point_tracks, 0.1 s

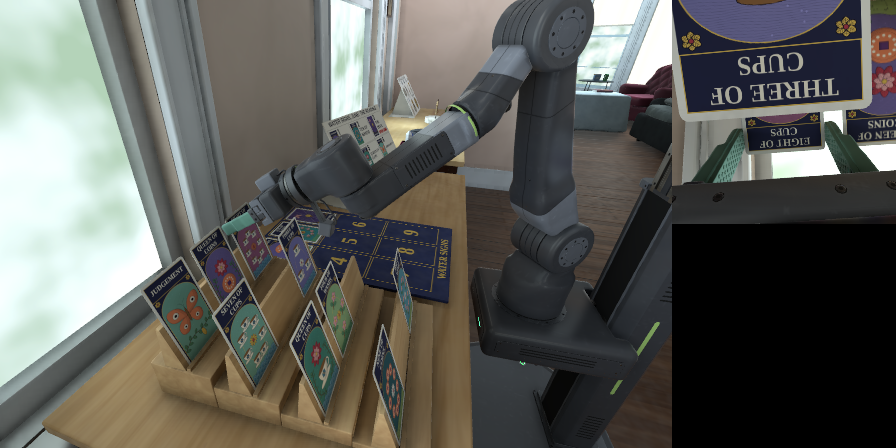R -175 -14 612, -81 36 46, -27 47 -84, 80. Base. Camera 467, 0 -88 -48
0: (290.1, 189.7, 0.557)
1: (254.8, 204.4, 0.654)
2: (227.8, 228.2, 0.570)
base: (0.000, 0.000, 0.000)

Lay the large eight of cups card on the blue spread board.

0: (288.2, 174.5, 0.545)
1: (252.0, 192.1, 0.641)
2: (225.0, 213.9, 0.559)
